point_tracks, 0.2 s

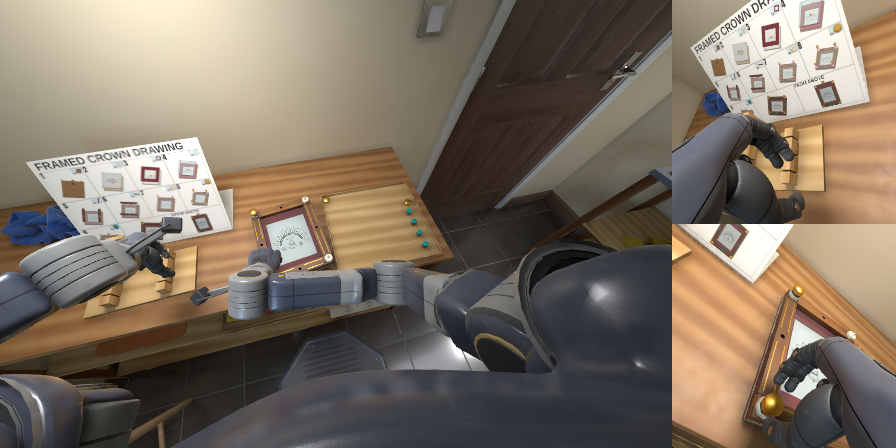R -192 140 620, -1 54 84, -23 -82 52, 35, tips 15 22 124, 24 71 125, 7 71 125, -10 40 65, -22 39 59. L -378 89 496, 0 54 84, 68 62 -39, 35, tips 15 -22 124, 24 -71 125, 7 -72 125, -10 -40 66, -21 -39 60. Base. Head -13 57. Camera 1467, 0 -54 -84
0: (252.3, 255.8, 0.519)
1: (266.2, 283.1, 0.606)
2: (264.9, 264.5, 0.634)
3: (0.015, 0.022, 0.124)
4: (0.024, 0.071, 0.125)
5: (0.007, 0.071, 0.125)
6: (-0.010, 0.040, 0.065)
7: (-0.022, 0.039, 0.059)
10: (120.6, 236.8, 0.395)
11: (169.1, 272.0, 0.485)
12: (159.6, 255.0, 0.507)
13: (0.015, -0.022, 0.124)
14: (0.024, -0.071, 0.125)
15: (0.007, -0.072, 0.125)
16: (-0.010, -0.040, 0.066)
17: (-0.021, -0.039, 0.060)
base: (0.000, 0.000, 0.000)
head: (-0.227, 1.000)

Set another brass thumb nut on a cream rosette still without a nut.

0: (252.6, 252.2, 0.510)
1: (266.8, 280.9, 0.596)
2: (265.3, 261.4, 0.626)
3: (0.015, 0.021, 0.124)
4: (0.024, 0.072, 0.125)
5: (0.007, 0.073, 0.125)
6: (-0.010, 0.040, 0.066)
7: (-0.021, 0.039, 0.059)
10: (120.6, 236.9, 0.395)
11: (169.0, 272.1, 0.485)
12: (159.5, 255.0, 0.507)
17: (-0.021, -0.040, 0.059)
head: (-0.225, 0.999)
